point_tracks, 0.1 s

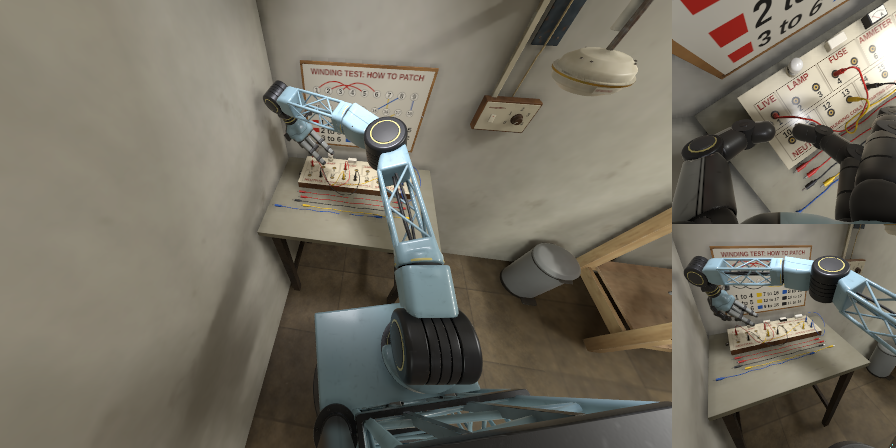R -120 -349 1054, 33 41 85, 70 50 -51, 20, tips 0 -23 158, 30 122 159, 0 20 160, -30 125 157. Base. Camera 787, 0 -59 -81
0: (297.4, 129.4, 0.952)
1: (306.8, 147.4, 1.064)
2: (312.3, 150.2, 1.044)
3: (0.000, -0.023, 0.158)
4: (0.030, 0.122, 0.159)
5: (0.000, 0.020, 0.160)
6: (-0.030, 0.125, 0.157)
base: (0.000, 0.000, 0.000)

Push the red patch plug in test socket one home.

0: (297.5, 130.9, 0.958)
1: (307.1, 148.6, 1.070)
2: (312.3, 151.6, 1.049)
4: (0.030, 0.126, 0.155)
5: (0.000, 0.021, 0.160)
